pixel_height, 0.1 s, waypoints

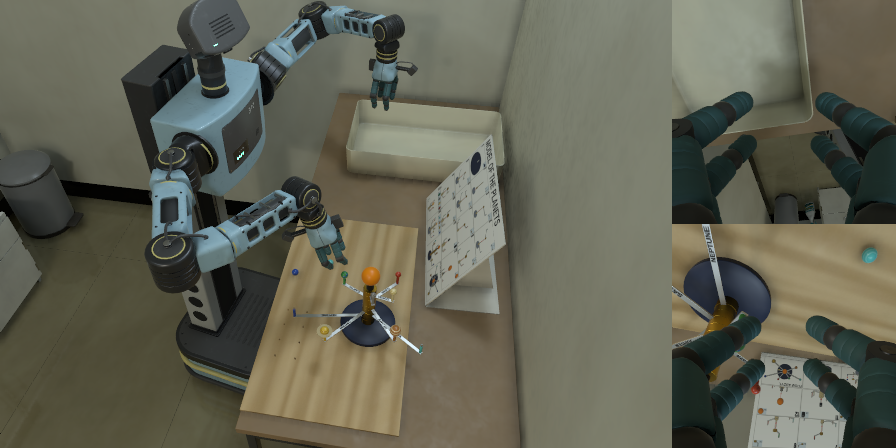R -3 1003 883, 34 94 3, -11 1 99, 30, tips 19 -23 131, 19 23 131, -19 23 131, -19 -23 131. L 140 903 1417, 0 100 0, -34 0 -94, 43, tips 19 30 131, 19 -29 131, -19 -29 131, -19 29 131. Base. Camera 1175, 0 71 70, 100 0 0

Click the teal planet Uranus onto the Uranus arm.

R331251123506467481499t500499500i500500500m500500500r500500500 L382099272500500500501t500500500i500500501m500500501r500500501 B500501500
